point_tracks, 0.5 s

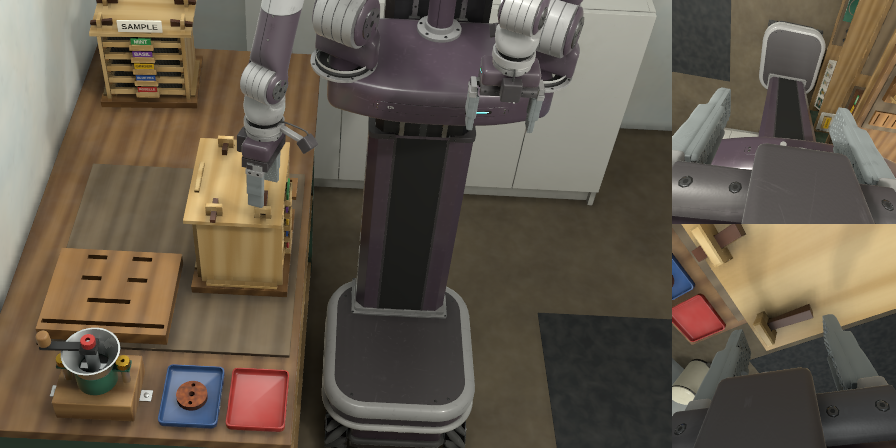R -132 -67 1706, -6 76 65, 29 -61 74, 69. L 285 -179 1628, -3 69 72, -100 -5 0, 94. Base. Camera 1457, 3 -69 -72
0: (263.1, 132.2, 1.628)
1: (254.0, 200.6, 1.673)
2: (271.1, 172.2, 1.738)
10: (510.4, 64.6, 1.541)
11: (466.1, 118.8, 1.628)
12: (531.4, 122.0, 1.628)
base: (0.000, 0.000, 0.000)

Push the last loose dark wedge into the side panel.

0: (262.6, 140.9, 1.646)
1: (260.8, 210.0, 1.686)
2: (265.5, 181.0, 1.755)
10: (510.4, 64.6, 1.541)
11: (466.1, 118.9, 1.628)
12: (531.4, 122.1, 1.628)
